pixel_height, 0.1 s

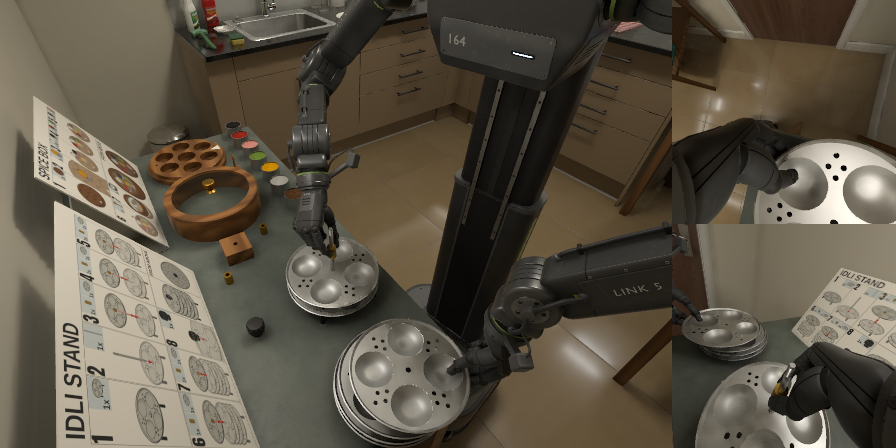R -21 511 502, 37 91 -18, -44 1 -90, 6, tips 13 25 104, 13 51 105, 6 37 56, -8 36 50, -18 34 45. L 179 575 286, -72 69 4, -69 -72 4, 8, tips 13 -29 104, 20 -50 105, 6 -49 105, -8 -34 56, -18 -33 50. Base. Camera 632, -2 67 75, 100 2 0

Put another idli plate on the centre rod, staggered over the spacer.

R331257094499500501494t501508498i501493498m500500498r500500498l500500499 L457372056500500500497t500498500i500499500m500501500r500500499l500500500 B500500500
